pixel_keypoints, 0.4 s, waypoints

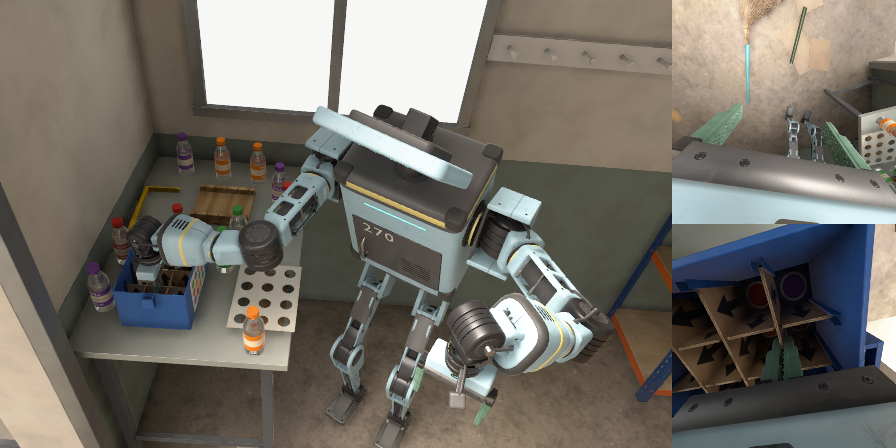R -495 179 1499, -7 74 66, -3 66 -75, 3. L 205 321 985, -7 74 66, -85 -39 35, 110. Base. Camera 1255, 7 -75 -66

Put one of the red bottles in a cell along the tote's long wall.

R315547497323585501320600494 L625704500 B500500500
